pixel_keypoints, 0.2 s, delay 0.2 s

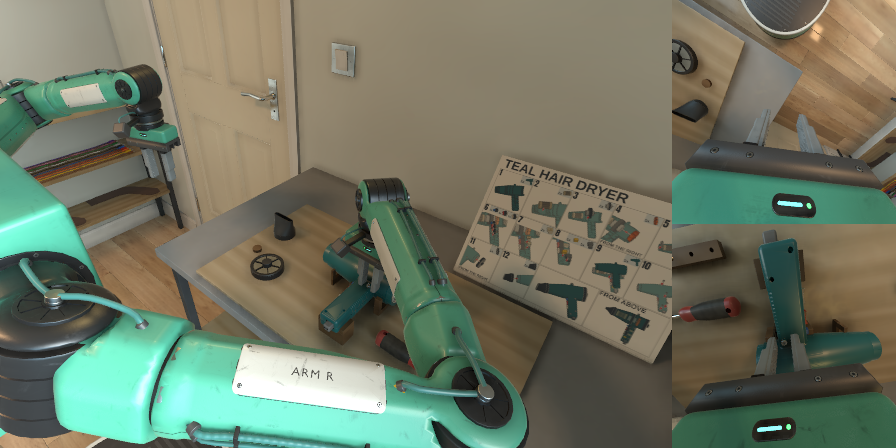R 69 121 789, -5 79 61, -78 -41 48, 21. L -419 -122 919, -2 82 57, -94 -20 26, 40. Base. Camera 651, 2 -81 -58

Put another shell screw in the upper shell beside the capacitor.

R540513475542588478525575477 L314352500 B500500500
